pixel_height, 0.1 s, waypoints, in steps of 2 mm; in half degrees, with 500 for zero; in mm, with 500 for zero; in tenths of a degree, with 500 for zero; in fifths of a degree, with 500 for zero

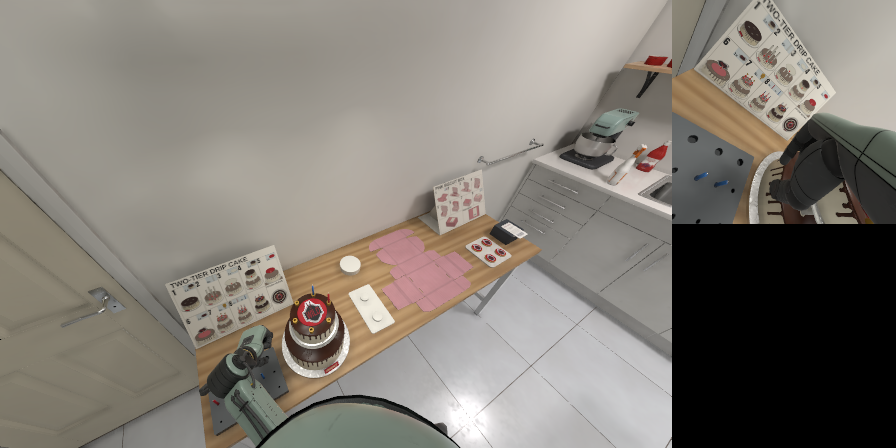R -240 859 311, 25 97 7, -26 -1 97, 14, tips 19 33 148, 21 80 150, 8 52 89, -13 48 79. Base. Head 13 42. Camera 1816, 0 67 74, 100 0 0

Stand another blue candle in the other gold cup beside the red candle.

R258368444500503501499t500501500i500500500m500500500r500500500 B501500500 E496501
